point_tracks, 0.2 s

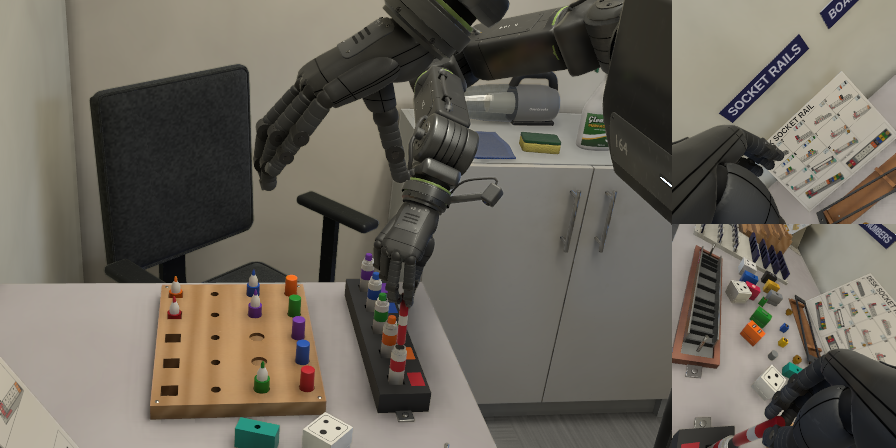R 93 92 1092, -7 90 43, -51 34 -79, 5, tips 12 30 105, 20 46 106, 5 49 106, -9 34 54, -18 33 49. L -1 -41 622, -7 90 44, 99 1 15, 81, tips 13 10 103, 18 -89 104, 3 -90 105, -11 -90 102, -24 -88 86. Base. Camera 720, 7 -90 -43
0: (416.5, 210.2, 1.040)
1: (410.0, 289.3, 1.102)
2: (401.5, 297.1, 1.082)
3: (0.012, 0.030, 0.105)
4: (0.020, 0.046, 0.106)
5: (0.005, 0.049, 0.106)
6: (-0.009, 0.034, 0.054)
7: (-0.018, 0.033, 0.049)
10: (346.4, 5.0, 0.570)
11: (399.9, 169.0, 0.629)
12: (266.3, 166.7, 0.614)
13: (0.013, 0.010, 0.103)
14: (0.018, -0.089, 0.104)
15: (0.003, -0.090, 0.105)
16: (-0.011, -0.090, 0.102)
17: (-0.024, -0.088, 0.086)
base: (0.000, 0.000, 0.000)

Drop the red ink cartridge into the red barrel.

0: (419.2, 212.9, 1.039)
1: (409.9, 291.7, 1.101)
2: (403.2, 298.0, 1.085)
3: (0.013, 0.032, 0.104)
4: (0.020, 0.045, 0.105)
5: (0.005, 0.047, 0.105)
6: (-0.009, 0.034, 0.053)
10: (346.7, 5.0, 0.569)
11: (400.2, 169.0, 0.629)
12: (266.5, 166.8, 0.614)
